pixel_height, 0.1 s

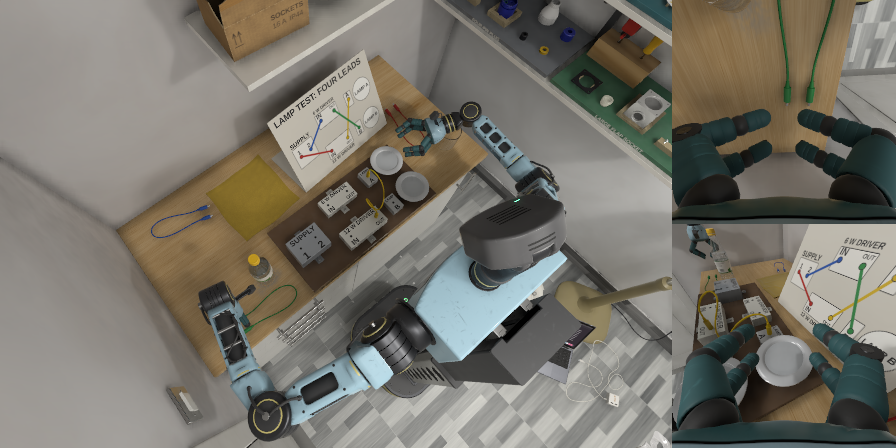R 229 1107 711, -91 34 -24, -25 2 97, 60, tips 19 -38 131, 19 38 131, -19 38 131, -19 -38 131. L -300 1167 158, -5 100 -4, 59 0 -81, 22, tips 19 19 109, 19 -19 109, -19 -20 109, -19 19 109. Base. Camera 1260, 0 94 35, 100 0 0

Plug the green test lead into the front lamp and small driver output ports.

R403141154500500500501t500500500i500500500m500501500r500500500 L233314087500500500501t500500500i500500501m500501500r500500500 B500500500
